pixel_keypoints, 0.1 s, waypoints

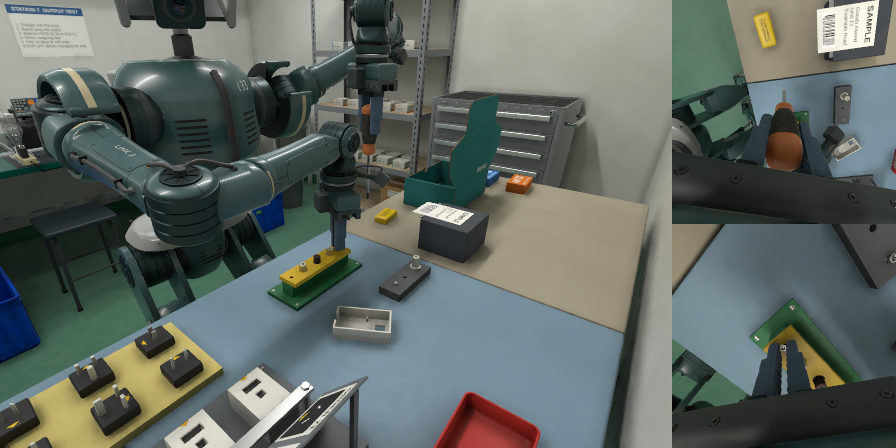R 4 37 743, 0 90 44, 36 41 -84, 8. L 70 -201 753, 1 90 43, 49 37 -79, 29. Base. Camera 413, -1 -90 -43

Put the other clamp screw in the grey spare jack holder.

R502442499499521493504527504 L534259499535355514530352484 B499500500
